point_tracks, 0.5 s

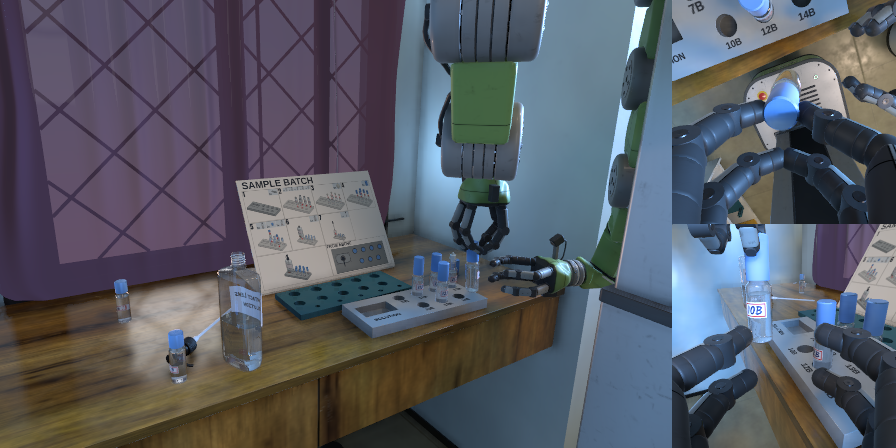R 362 114 995, -99 2 -15, -15 -25 96, 42, tips 18 -29 147, 18 29 147, -18 29 147, -18 -29 147. L 287 46 918, -2 96 27, 99 -2 13, 16, tips 18 14 146, 18 -18 146, -18 -5 142, -18 5 142. Base. Camera 1206, 1 -97 -25
0: (551.2, 272.8, 1.012)
1: (508.1, 280.2, 0.965)
2: (493.9, 270.0, 1.024)
3: (0.018, -0.029, 0.147)
4: (0.018, 0.029, 0.147)
5: (-0.018, 0.029, 0.147)
6: (-0.018, -0.029, 0.147)
10: (483.3, 187.4, 0.885)
11: (485.6, 245.8, 0.920)
12: (468.5, 246.2, 0.915)
13: (0.018, 0.014, 0.146)
14: (0.018, -0.018, 0.146)
15: (-0.018, -0.005, 0.142)
16: (-0.018, 0.005, 0.142)
base: (0.000, 0.000, 0.000)

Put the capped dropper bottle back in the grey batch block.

0: (551.6, 272.8, 1.011)
1: (508.4, 280.3, 0.963)
2: (494.2, 270.0, 1.023)
5: (-0.018, 0.030, 0.147)
6: (-0.018, -0.029, 0.146)
10: (450.1, 167.0, 0.854)
11: (449.3, 228.6, 0.886)
12: (438.1, 227.2, 0.893)
13: (0.018, -0.016, 0.127)
14: (0.018, 0.026, 0.118)
15: (-0.018, 0.025, 0.120)
16: (-0.018, -0.025, 0.120)
